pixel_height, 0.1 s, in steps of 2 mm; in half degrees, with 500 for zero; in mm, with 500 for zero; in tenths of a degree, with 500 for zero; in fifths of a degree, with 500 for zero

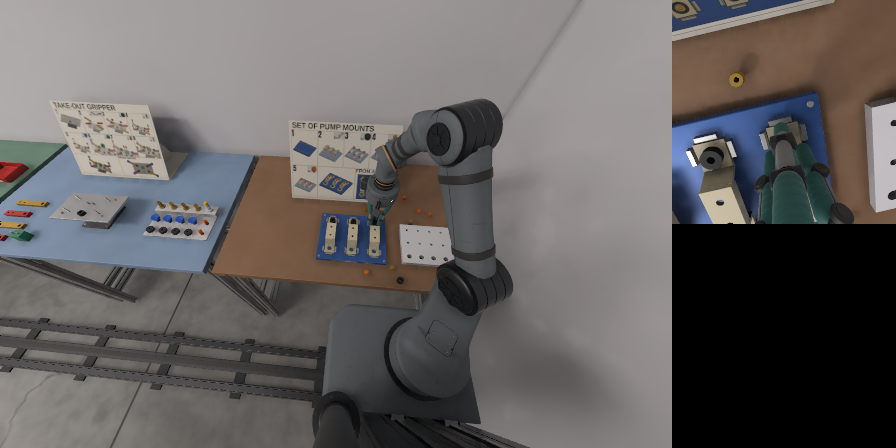R 146 691 483, 0 100 0, 91 0 42, 21. Base. Head 5 56. Camera 1586, 0 83 56, 100 0 0

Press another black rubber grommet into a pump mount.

R374219448500500500499 B500500500
